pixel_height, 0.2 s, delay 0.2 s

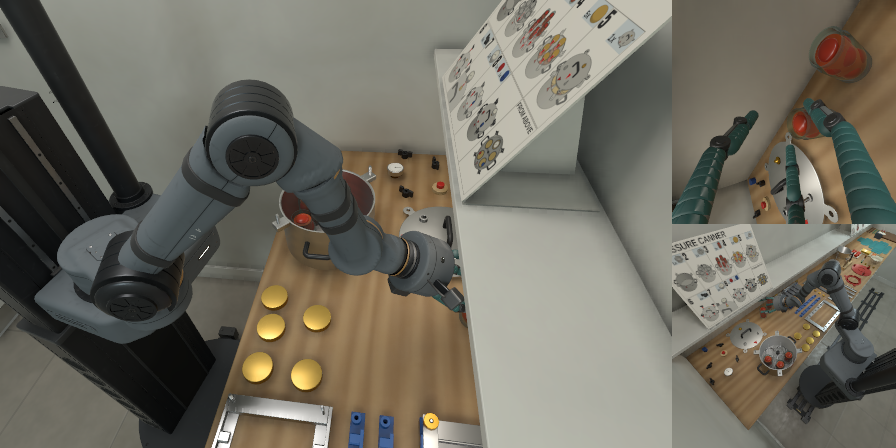R 257 586 403, 82 56 13, -15 42 -90, 81. Base. Camera 712, -3 72 70, 100 4 0

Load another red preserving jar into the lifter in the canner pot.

R487287113 B500500500
